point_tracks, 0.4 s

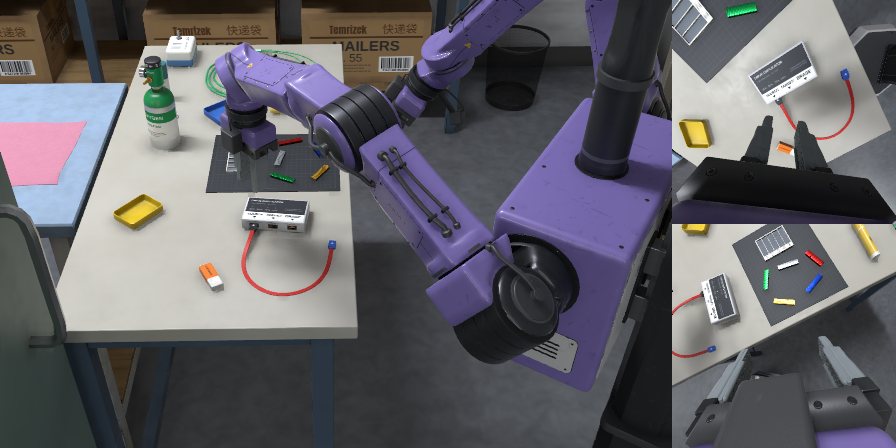R 88 -175 1511, -52 58 62, 27 -58 77, 94. L -147 -80 1384, 0 77 64, 69 46 -56, 32. Base. Camera 948, 0 -77 -63
0: (417.4, 89.0, 1.437)
1: (373.8, 147.0, 1.467)
2: (387.1, 118.0, 1.555)
10: (246.4, 119.1, 1.308)
11: (260.7, 183.9, 1.370)
12: (242.2, 171.2, 1.399)
base: (0.000, 0.000, 0.000)

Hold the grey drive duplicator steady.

0: (393.3, 141.0, 1.399)
1: (341.0, 193.7, 1.417)
2: (349.7, 159.0, 1.506)
10: (244.0, 145.3, 1.336)
11: (262.7, 203.7, 1.406)
12: (235.7, 198.5, 1.418)
